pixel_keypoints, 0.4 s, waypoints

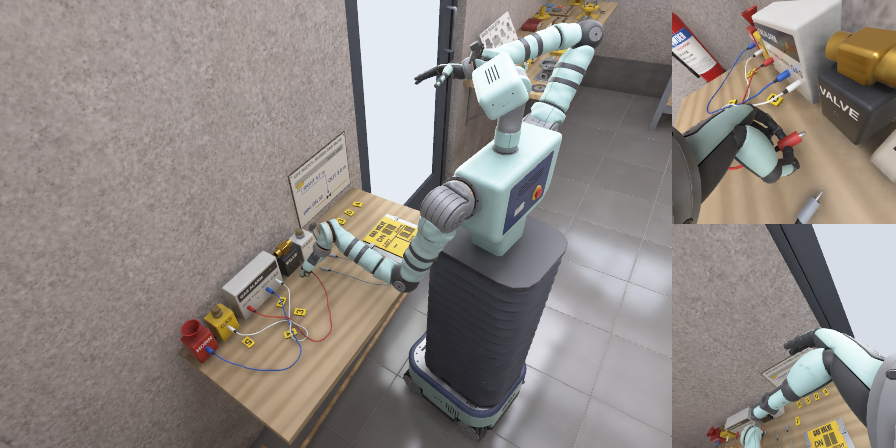R 282 -439 1311, -81 57 -14, -44 -44 79, 81, tips 13 -10 103, 18 89 104, 3 90 105. L -97 171 1524, -6 48 88, 59 -69 42, 4, tips 15 -28 90, 16 -50 91, 5 -38 53. Base. Camera 1186, -11 -73 -67

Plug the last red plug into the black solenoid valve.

R619258500 L471551510471569507469573510t500498500i500504498m500500501 B500500500
